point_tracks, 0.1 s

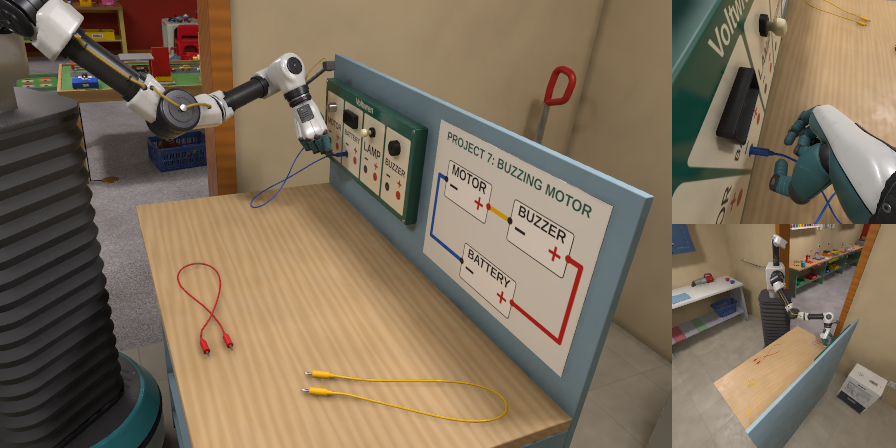R -16 -195 1423, 37 59 72, 20 70 -68, 11, tips 17 29 106, 17 65 108, 7 44 74, -10 41 65, -21 39 59. Base. Camera 1464, 5 -89 -45
0: (310.3, 113.6, 1.338)
1: (327.6, 144.1, 1.434)
2: (329.9, 151.3, 1.413)
3: (0.017, 0.029, 0.106)
4: (0.017, 0.065, 0.108)
5: (0.007, 0.044, 0.074)
6: (-0.010, 0.041, 0.065)
7: (-0.021, 0.039, 0.059)
base: (0.000, 0.000, 0.000)

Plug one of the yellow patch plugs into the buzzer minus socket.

0: (303.1, 109.0, 1.326)
1: (320.9, 140.5, 1.421)
2: (322.8, 147.1, 1.402)
3: (0.017, 0.030, 0.106)
4: (0.017, 0.064, 0.108)
6: (-0.010, 0.040, 0.066)
7: (-0.021, 0.039, 0.060)
